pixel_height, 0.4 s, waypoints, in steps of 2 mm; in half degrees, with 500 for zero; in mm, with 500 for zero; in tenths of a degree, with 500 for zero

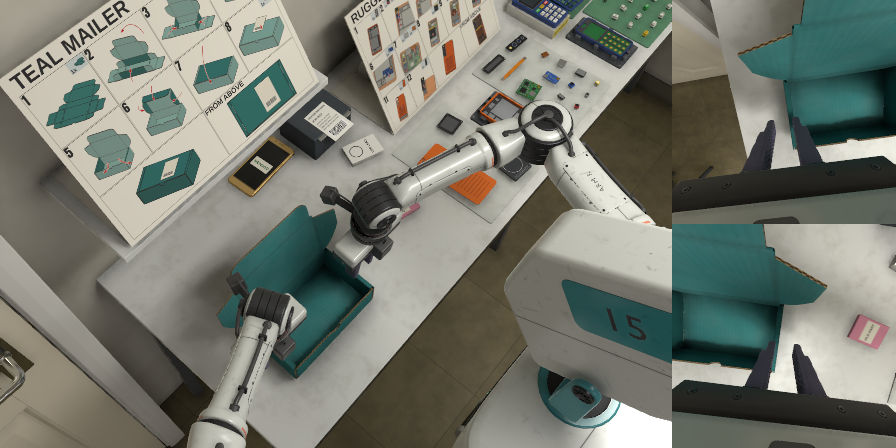R 44 1201 563, -7 99 7, 67 0 74, 30. L -118 1202 385, -7 99 7, 67 -1 74, 30. Base. Camera 2100, 0 88 48, 100 0 0

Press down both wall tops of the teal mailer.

R358269436500499500500 L270357436500499500500 B499500500
